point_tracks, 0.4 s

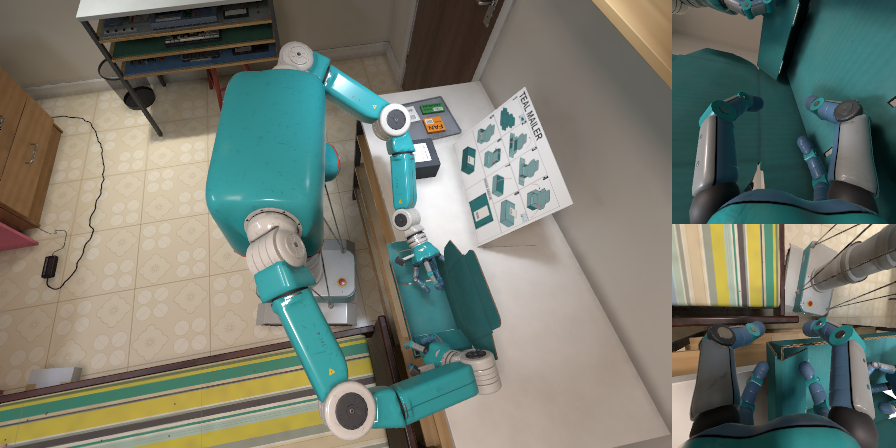R 215 341 895, -38 18 91, 53 -77 37, 57, tips 0 -35 123, 36 0 123, 0 35 123, -35 0 123. L 302 175 995, 41 89 -20, -82 46 34, 63, tips 0 38 123, 38 0 123, 0 -38 123, -32 0 123. Base. Camera 1014, -1 -46 -89
0: (448.4, 361.7, 0.786)
1: (410.7, 366.5, 0.881)
2: (423.5, 339.8, 0.909)
3: (0.000, -0.035, 0.123)
4: (0.036, 0.000, 0.123)
5: (0.000, 0.035, 0.123)
6: (-0.035, 0.000, 0.123)
10: (419.5, 245.7, 1.020)
11: (425.4, 288.5, 1.010)
12: (451.9, 277.1, 0.981)
13: (0.000, 0.038, 0.123)
14: (0.038, 0.000, 0.123)
15: (0.000, -0.038, 0.123)
16: (-0.032, 0.000, 0.123)
base: (0.000, 0.000, 0.000)

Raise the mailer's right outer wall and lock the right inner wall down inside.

0: (434.9, 363.8, 0.786)
1: (409.4, 365.1, 0.897)
2: (424.6, 340.4, 0.911)
5: (0.000, 0.033, 0.124)
6: (-0.036, 0.000, 0.124)
10: (419.1, 246.1, 1.038)
11: (425.6, 288.0, 1.025)
12: (450.5, 277.0, 0.999)
13: (0.000, 0.038, 0.122)
15: (0.000, -0.035, 0.123)
16: (-0.069, 0.000, 0.117)
